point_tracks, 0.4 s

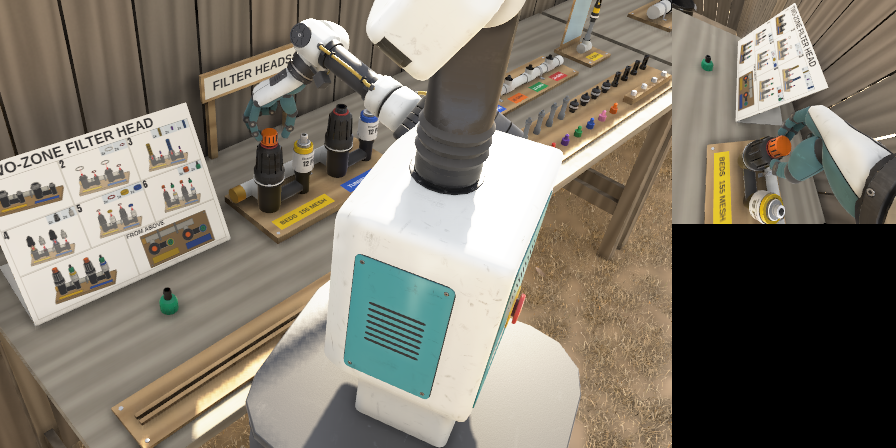R -133 -189 1402, -7 76 65, -99 4 -15, 39, tips 15 20 124, 23 74 125, 6 74 126, -10 40 66, -21 39 59. Base. Camera 987, 6 -76 -65
0: (271.2, 79.8, 1.324)
1: (285.0, 131.5, 1.406)
2: (256.5, 132.0, 1.398)
3: (0.015, 0.020, 0.124)
4: (0.023, 0.074, 0.125)
5: (0.006, 0.074, 0.126)
6: (-0.010, 0.040, 0.066)
7: (-0.021, 0.039, 0.059)
base: (0.000, 0.000, 0.000)

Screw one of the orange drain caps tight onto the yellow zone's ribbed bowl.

0: (270.8, 80.0, 1.325)
1: (282.9, 128.4, 1.416)
2: (257.7, 135.1, 1.391)
4: (0.023, 0.073, 0.125)
5: (0.006, 0.073, 0.125)
